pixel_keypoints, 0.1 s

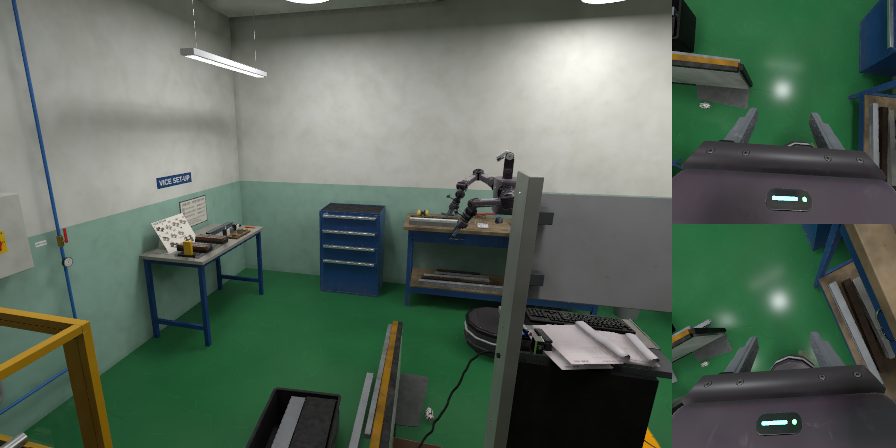R 1008 -79 3312, -37 86 36, 56 -10 82, 75. L 897 68 2817, -50 78 38, 24 -30 92, 75. Base. Camera 1052, 0 -97 -25

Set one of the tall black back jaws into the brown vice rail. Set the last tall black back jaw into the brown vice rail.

R618470501610488499612486501 L624492506615509505615514505 B500500500
